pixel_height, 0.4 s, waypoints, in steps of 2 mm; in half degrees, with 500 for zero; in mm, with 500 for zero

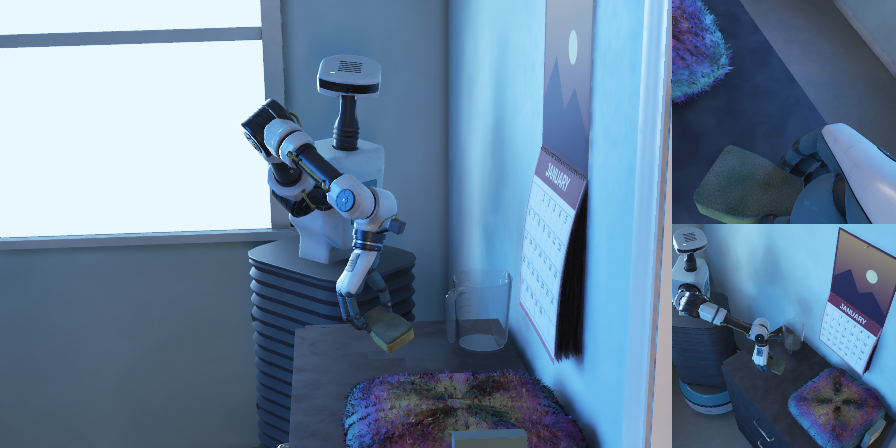R 56 642 1709, 38 93 3, -82 35 -46, 36, tips 15 17 125, 21 69 126, 4 66 126, -12 60 122, -28 61 110. Camera 1605, -1 25 97, 100 3 0

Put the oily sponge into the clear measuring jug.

R388293503530547485485t499509499i500495499m500497499r500498499l500500500
